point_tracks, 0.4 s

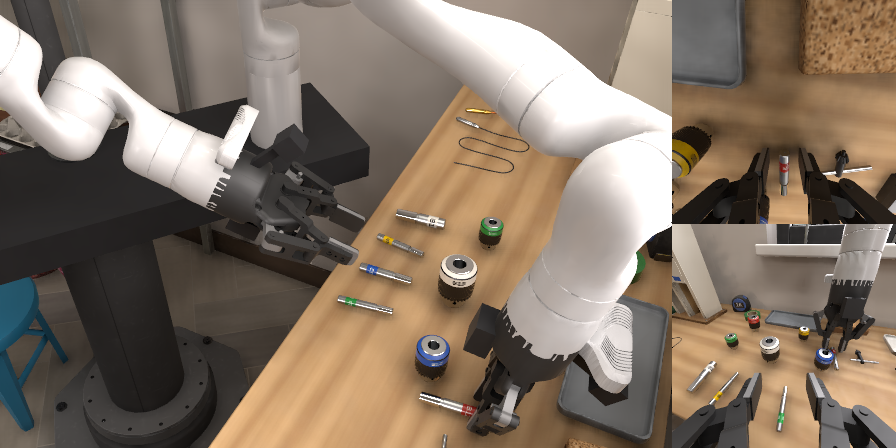R 6 11 743, 89 42 18, -15 65 -75, 49. L 157 186 685, -20 69 69, -33 61 -72, 32. Camera 617, 0 -76 -66
0: (242.6, 186.4, 0.720)
1: (344.6, 213.1, 0.768)
2: (335.6, 253.4, 0.717)
10: (533.9, 335.5, 0.603)
11: (481.9, 423.3, 0.667)
12: (490.4, 382.3, 0.704)

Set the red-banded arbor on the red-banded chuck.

0: (242.7, 186.3, 0.721)
1: (344.6, 213.1, 0.768)
2: (335.6, 253.4, 0.717)
10: (533.6, 336.0, 0.603)
11: (484.5, 410.7, 0.678)
12: (487.8, 394.8, 0.693)
